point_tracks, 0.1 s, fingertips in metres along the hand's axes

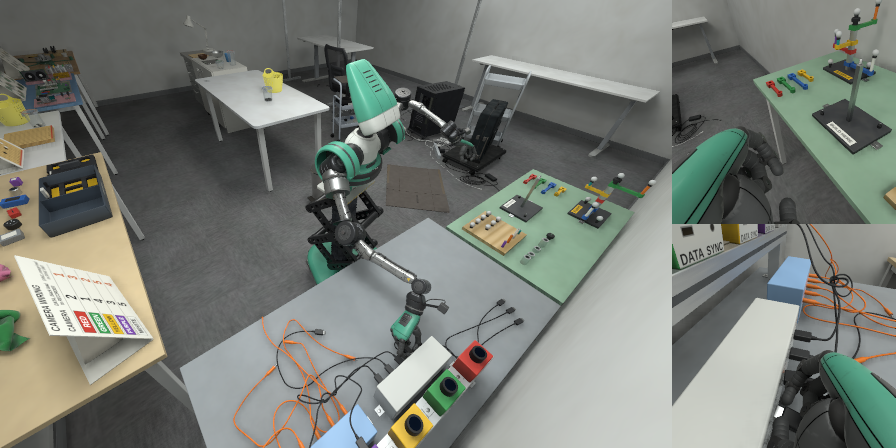R 244 423 911, 24 93 27, -85 34 -41, 5, tips 18 32 108, 19 60 108, 6 45 63, -10 43 56, -22 42 51. L 714 -332 1510, 21 94 28, -89 30 -35, 14, tips 17 -27 107, 17 -68 108, 6 -43 74, -10 -40 66, -21 -39 59. Base. Camera 1748, 2 -74 -68
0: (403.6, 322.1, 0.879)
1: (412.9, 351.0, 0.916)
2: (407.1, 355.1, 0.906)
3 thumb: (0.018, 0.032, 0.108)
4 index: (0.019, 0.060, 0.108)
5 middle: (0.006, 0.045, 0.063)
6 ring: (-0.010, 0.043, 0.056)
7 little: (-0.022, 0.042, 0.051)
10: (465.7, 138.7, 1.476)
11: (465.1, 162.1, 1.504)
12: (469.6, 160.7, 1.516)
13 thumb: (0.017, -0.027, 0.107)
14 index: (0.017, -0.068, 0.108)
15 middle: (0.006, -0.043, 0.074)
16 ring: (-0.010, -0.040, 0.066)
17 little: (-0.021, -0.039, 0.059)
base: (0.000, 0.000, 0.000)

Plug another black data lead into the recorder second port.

0: (404.5, 323.1, 0.879)
1: (413.8, 351.7, 0.917)
2: (407.8, 356.0, 0.906)
3 thumb: (0.018, 0.030, 0.107)
4 index: (0.018, 0.061, 0.108)
5 middle: (0.006, 0.044, 0.063)
7 little: (-0.021, 0.042, 0.051)
10: (465.7, 138.7, 1.476)
11: (465.2, 162.1, 1.504)
12: (469.6, 160.7, 1.516)
